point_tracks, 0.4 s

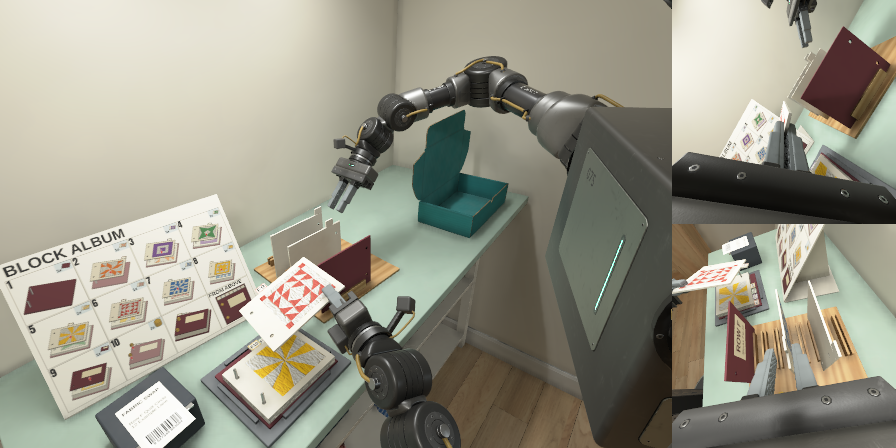R 2 -47 941, -48 88 -7, -69 -33 65, 22. L -11 130 685, -47 -43 77, 32 73 60, 3. Base. Camera 620, -5 -87 -50
0: (358.2, 164.2, 0.949)
1: (341.6, 207.1, 0.927)
2: (330.4, 202.4, 0.954)
10: (363.7, 335.5, 0.592)
11: (331.3, 296.6, 0.692)
12: (327.3, 288.8, 0.678)
base: (0.000, 0.000, 0.000)

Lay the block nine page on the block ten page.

0: (358.3, 164.0, 0.949)
1: (341.7, 207.0, 0.927)
2: (330.4, 202.2, 0.954)
10: (372.3, 360.0, 0.629)
11: (330.7, 325.2, 0.719)
12: (329.0, 318.2, 0.708)
base: (0.000, 0.000, 0.001)
